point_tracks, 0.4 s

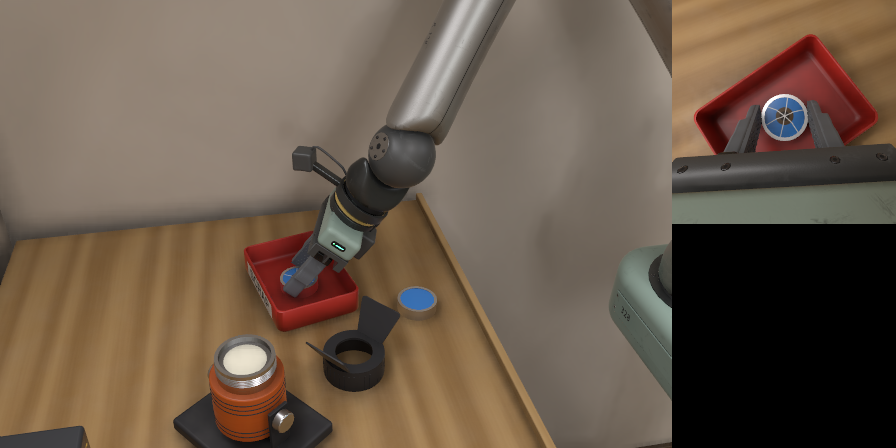R -49 64 920, -56 64 52, 13 -55 82, 48. Camera 591, -1 -83 -56
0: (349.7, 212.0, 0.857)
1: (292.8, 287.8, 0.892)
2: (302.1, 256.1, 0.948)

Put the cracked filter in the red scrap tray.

0: (349.7, 212.7, 0.858)
1: (292.1, 290.9, 0.889)
2: (302.7, 254.5, 0.953)
